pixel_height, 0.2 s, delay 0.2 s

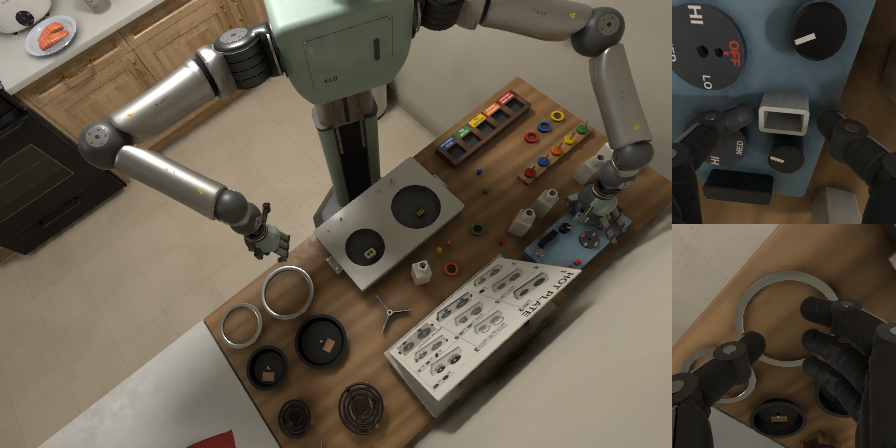R -317 1021 369, 0 100 0, 100 0 -3, 24, tips 0 -22 145, 23 20 146, 0 20 146, -23 20 146. L 585 1139 478, 5 100 -5, -68 7 73, 43, tips 0 31 145, 23 -104 128, 0 -29 147, -23 -104 128. Base. Camera 1204, -12 91 40, 99 13 0

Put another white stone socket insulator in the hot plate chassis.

R273251183500500500501t500499499i500500500m500500500r500500500 L582216065500500500472t500492500i500499499m500511499r500499499 B500500500
